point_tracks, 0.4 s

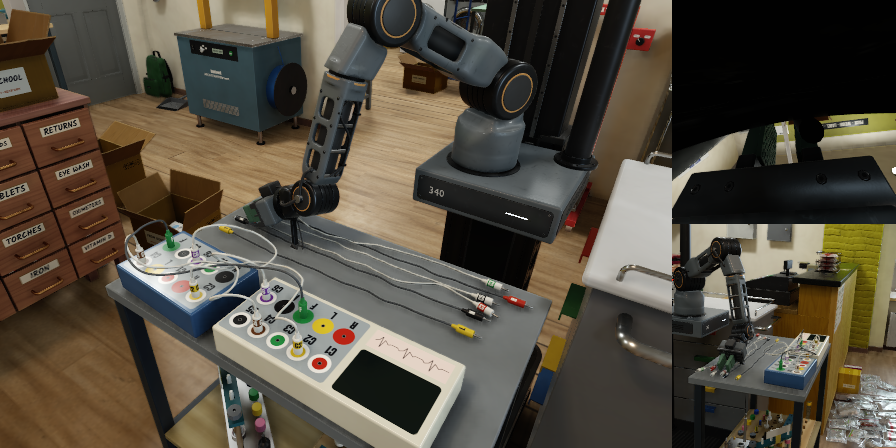R -175 -30 990, -72 12 69, -59 42 -69, 21. Base. Camera 1372, 1 -85 -53
0: (290.7, 201.2, 0.907)
1: (261.6, 205.7, 1.004)
2: (248.1, 213.3, 0.975)
base: (0.000, 0.000, 0.000)

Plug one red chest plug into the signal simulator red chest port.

0: (291.0, 203.9, 0.910)
1: (261.8, 207.7, 1.006)
2: (248.4, 215.4, 0.978)
